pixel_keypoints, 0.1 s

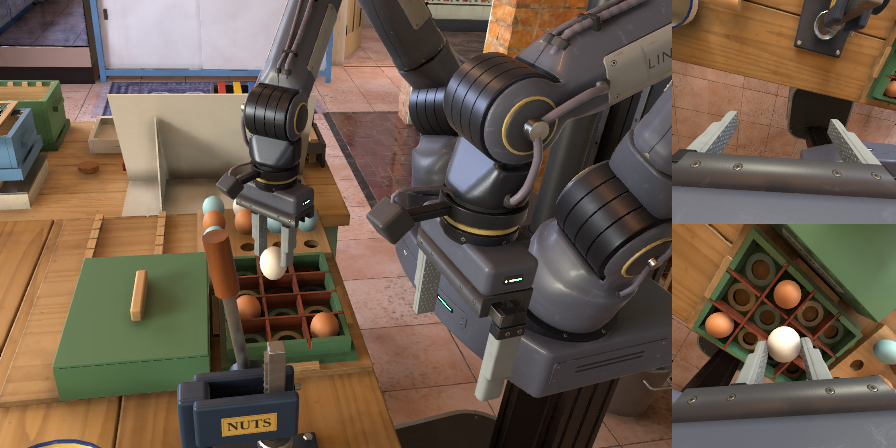R -95 43 918, -6 86 50, -83 -33 45, 40. L 110 107 553, -6 86 50, -33 -49 81, 110. Base. Camera 631, 6 -86 -50

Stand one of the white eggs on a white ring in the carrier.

R448466450462585453432563452 L640505500585609500655746500 B500500500
